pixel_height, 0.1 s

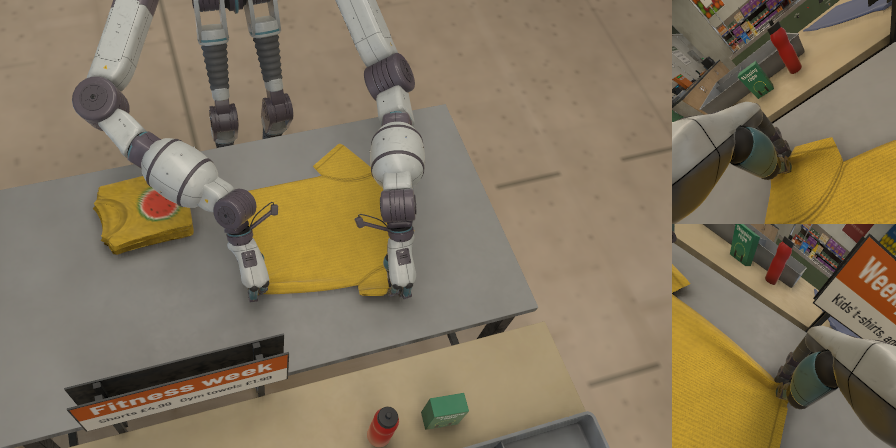R -79 1770 805, 1 100 -3, 28 -3 -96, 0, tips 21 47 153, 31 63 155, 6 61 154. L 283 1759 815, 2 100 -2, -28 2 96, 0, tips 20 -49 154, 30 -67 156, 5 -63 155. Base. Camera 1795, 6 87 49, 100 -7 0

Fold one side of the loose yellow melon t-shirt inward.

R255285033497500499500t504535485i497475488m501489494 L393281057497500499500t505461482i498528487m502513493 B500500500
